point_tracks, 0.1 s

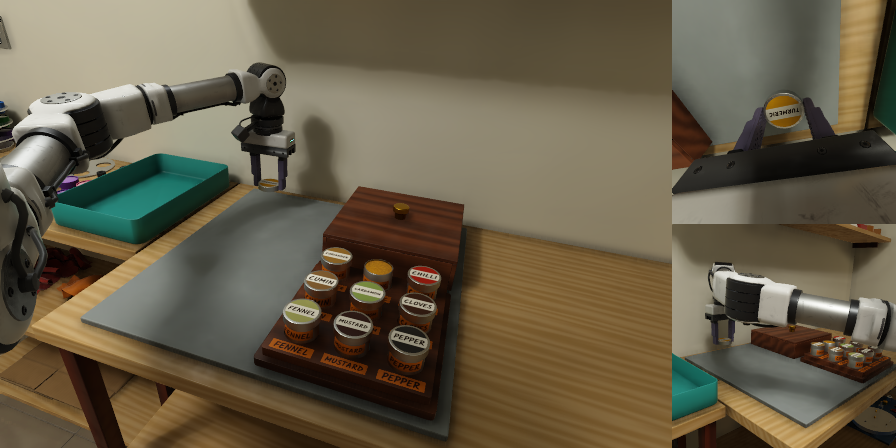R -153 -97 919, -4 88 48, -95 -19 26, 52. Base. Camera 1302, 5 -88 -48
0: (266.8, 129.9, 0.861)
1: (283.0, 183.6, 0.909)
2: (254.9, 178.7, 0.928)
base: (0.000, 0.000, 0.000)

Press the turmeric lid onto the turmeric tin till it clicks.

0: (278.6, 130.7, 0.817)
1: (291.4, 186.6, 0.867)
2: (268.6, 182.6, 0.881)
